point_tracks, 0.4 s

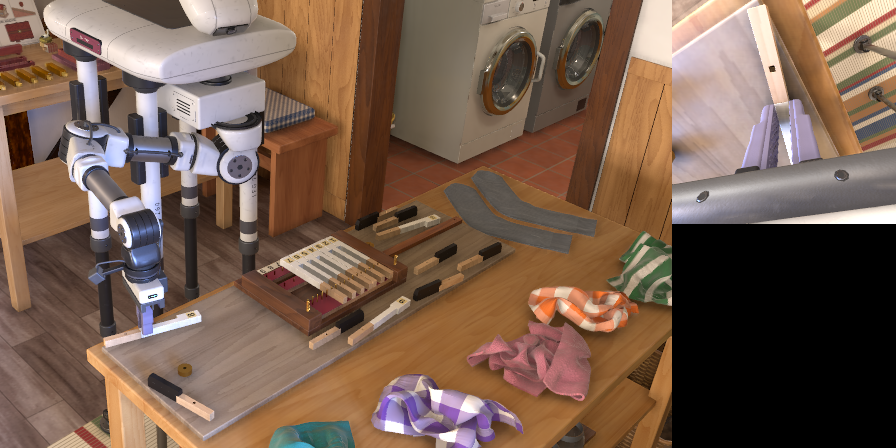R -380 202 1616, -7 86 50, -51 -46 73, 12. Base. Camera 1043, 7 -86 -50
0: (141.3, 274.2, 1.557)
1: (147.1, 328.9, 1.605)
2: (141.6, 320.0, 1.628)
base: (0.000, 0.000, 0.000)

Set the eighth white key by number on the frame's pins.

0: (141.1, 271.8, 1.553)
1: (146.6, 325.9, 1.603)
2: (141.9, 318.2, 1.623)
